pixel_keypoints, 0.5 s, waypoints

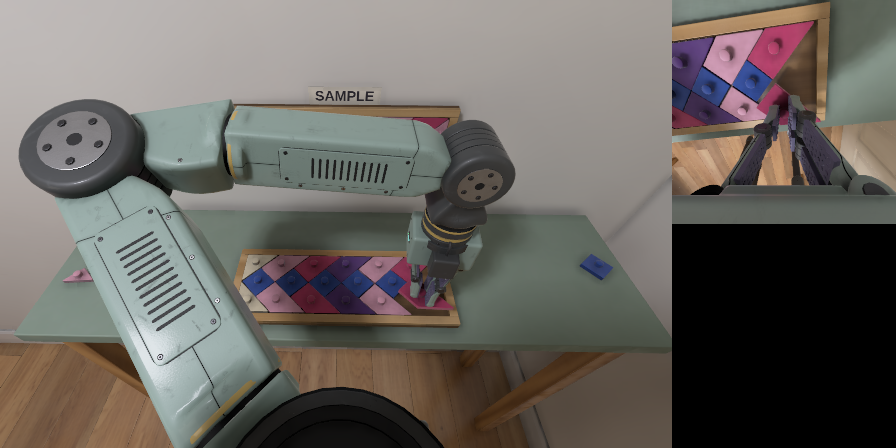R 140 103 516, 0 67 74, 99 11 -10, 10. Base. Camera 511, 0 -67 -74

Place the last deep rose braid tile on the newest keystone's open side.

R598541539575605531587607533
